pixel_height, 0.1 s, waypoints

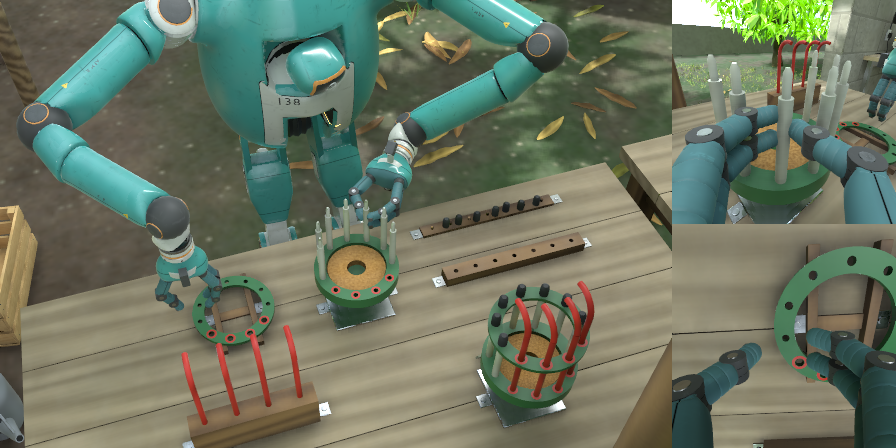R -313 1195 847, 1 100 -1, 96 0 28, 37, tips 0 -28 146, 12 27 147, -12 27 147. L 18 1102 965, -40 8 -91, -91 0 40, 5, tips 0 11 144, 12 -10 146, -12 -11 146. Base. Camera 1273, -3 76 65, 100 4 0

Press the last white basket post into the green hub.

R192299079500500500501t500500500i500500500m500500500 L367221155504500499495t500467478i500528484m500529484 B500500500
